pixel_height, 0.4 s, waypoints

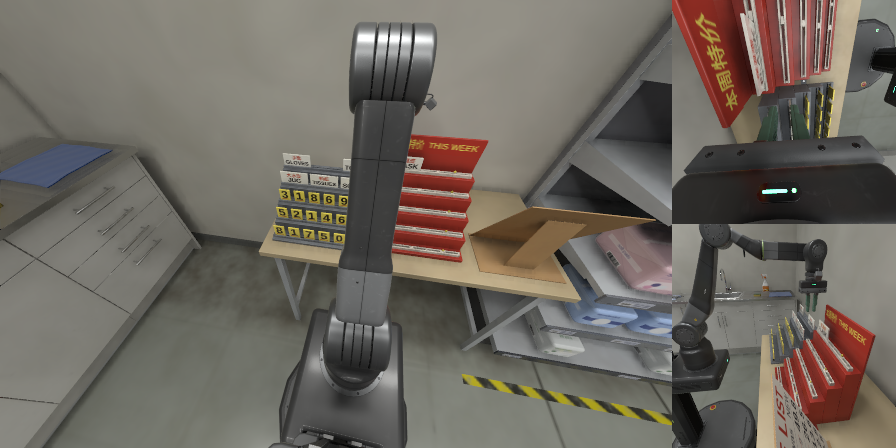R 182 368 691, 0 100 0, -17 0 -99, 18. Base. Camera 702, 0 73 68, 100 0 0

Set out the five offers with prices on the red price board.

R351171275500500500500 B500500500
